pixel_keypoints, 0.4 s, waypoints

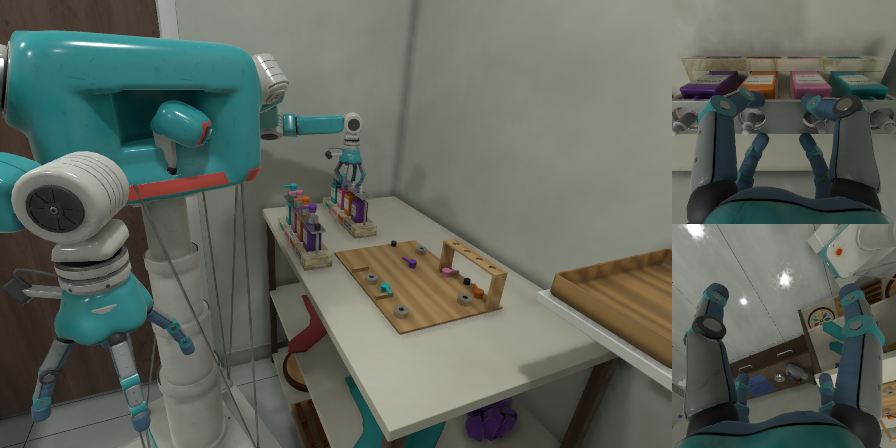R -241 170 409, -4 92 40, 75 -23 61, 126, tips 0 -73 123, 72 0 123, 0 72 123, -72 0 123. L 50 -156 1351, -4 92 40, -92 -19 35, 51, tips 0 31 123, 34 0 123, 0 -34 123, -34 0 123. Base. Camera 542, 4 -92 -40

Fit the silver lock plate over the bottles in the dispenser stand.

R264589499t500500500i500500500m500500500r500500500 L514391503505437501519442505t500485495i476500491m500523492r523500491 B500500501
